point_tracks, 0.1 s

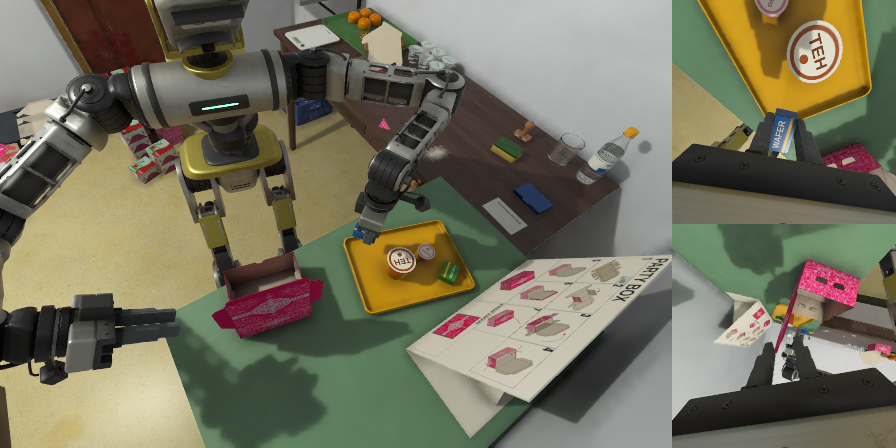R -260 153 510, 79 9 61, -55 -36 76, 27. L 79 22 759, -7 56 82, -37 75 -55, 28. Base. Camera 1570, 7 -56 -82
0: (68.8, 330.1, 0.436)
1: (170.3, 330.7, 0.492)
2: (165.4, 313.0, 0.528)
10: (378.7, 200.1, 0.660)
11: (366.0, 240.5, 0.746)
12: (372.5, 224.5, 0.772)
base: (0.000, 0.000, 0.000)

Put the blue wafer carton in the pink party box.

0: (68.7, 330.0, 0.436)
1: (170.3, 330.6, 0.492)
2: (165.4, 312.9, 0.527)
10: (371.8, 203.1, 0.652)
11: (358.4, 242.7, 0.739)
12: (367.9, 228.0, 0.763)
